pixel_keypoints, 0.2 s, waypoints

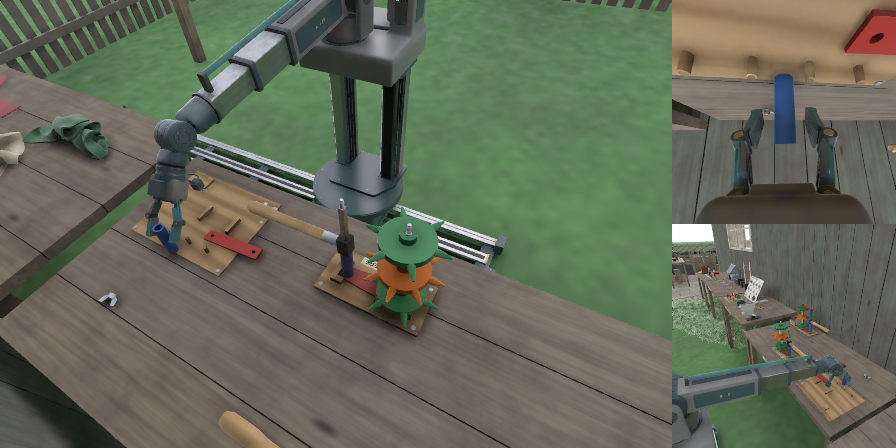R -404 23 858, -19 97 15, 93 23 -28, 54. Base. Camera 1465, -7 -64 -76

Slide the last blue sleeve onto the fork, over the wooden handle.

R334441501 B500500500
